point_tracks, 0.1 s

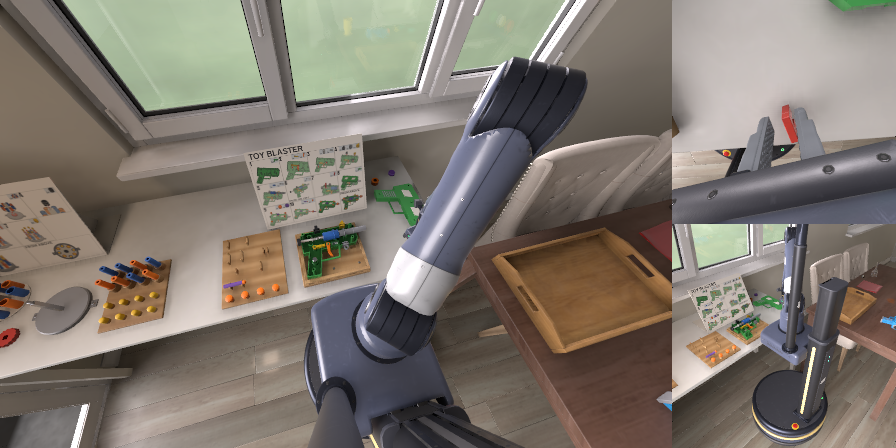R 275 75 792, -1 53 85, 90 -36 23, 26. Base. Head -13 58. Camera 1519, 0 -53 -85
0: (424.7, 226.8, 0.690)
1: (407.6, 246.7, 0.786)
2: (418.2, 241.7, 0.797)
base: (0.000, 0.000, 0.000)
head: (-0.228, 1.012)

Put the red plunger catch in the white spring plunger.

0: (423.7, 227.5, 0.694)
1: (407.2, 247.4, 0.791)
2: (417.6, 242.2, 0.802)
